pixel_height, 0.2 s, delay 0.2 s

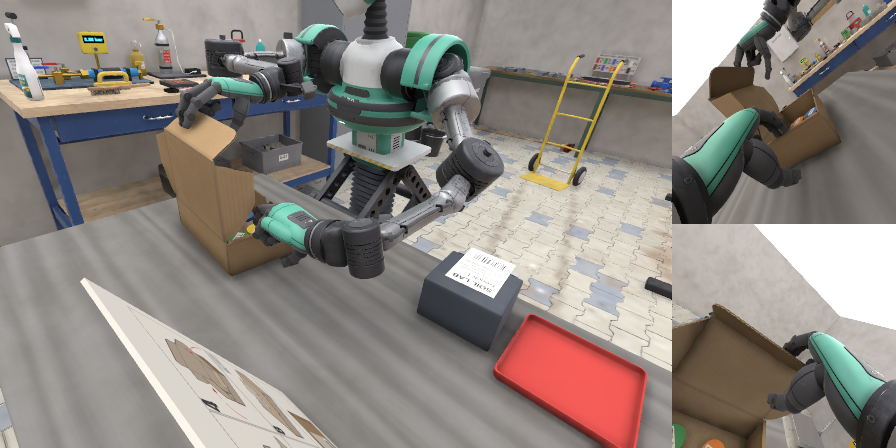R -230 193 656, -48 78 -41, -59 -63 -51, 61, tips 15 9 124, 24 85 126, 6 85 125, -10 40 66, -22 39 59. L -85 351 533, -45 81 38, 59 59 -55, 60, tips 16 -10 124, 23 -84 125, 6 -84 125, -10 -40 66, -21 -39 60. Base. Camera 409, 3 49 87, 100 -7 0

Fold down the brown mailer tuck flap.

R212145189493508508486t500500500i500496500m500496500r500501501l500500500 L275251040498500495485t500500500i500505501m500518496r500500500l500500500 B500500500
